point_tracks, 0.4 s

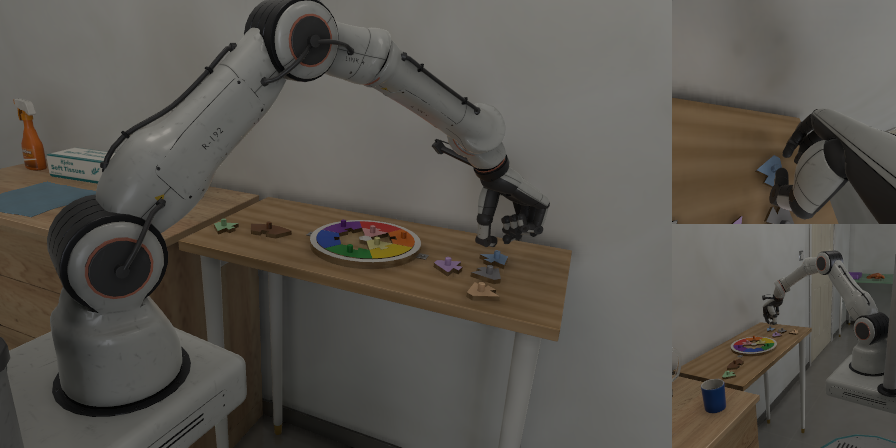R 349 47 1127, -4 94 35, 88 -14 46, 10, tips 24 44 155, 25 89 157, 9 62 105, -14 57 94, -30 56 85. Base. Camera 469, 2 -94 -35
0: (507.7, 191.0, 1.085)
1: (493.9, 246.2, 1.120)
2: (504.2, 244.0, 1.133)
3: (0.024, 0.044, 0.155)
4: (0.025, 0.089, 0.157)
5: (0.009, 0.062, 0.105)
6: (-0.014, 0.057, 0.094)
7: (-0.030, 0.056, 0.085)
base: (0.000, 0.000, 0.000)

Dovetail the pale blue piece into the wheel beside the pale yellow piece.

0: (506.1, 194.9, 1.089)
1: (493.3, 249.9, 1.124)
2: (503.5, 247.5, 1.138)
6: (-0.014, 0.058, 0.094)
7: (-0.030, 0.056, 0.084)
